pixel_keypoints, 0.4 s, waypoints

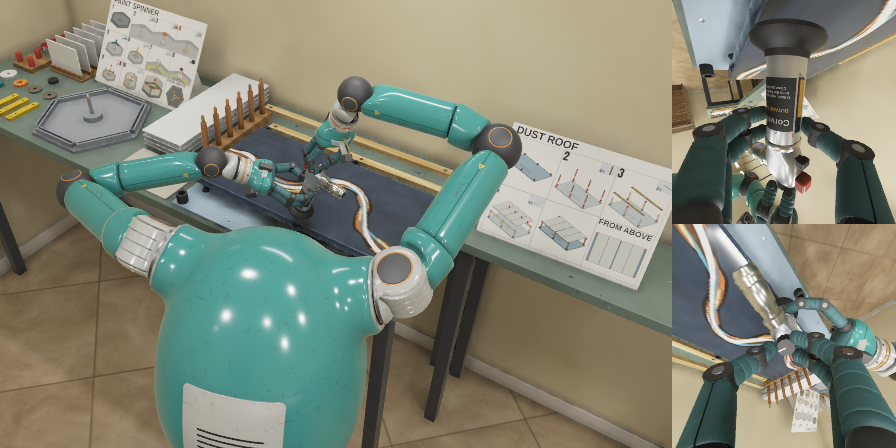R -35 -136 1480, -32 53 79, -88 14 -45, 14, tips 0 -16 145, 12 14 146, -12 16 146. L -69 -85 1546, 91 23 35, 0 -83 56, 32, tips 0 25 146, 12 -24 146, -12 -24 146. Base. Camera 2000, 3 -76 -65

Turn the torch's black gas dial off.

R500360500493408502474411498t500492500i500508500m500506500 L423426500471436497470454502t500468485i500525491m500525491 B500500500
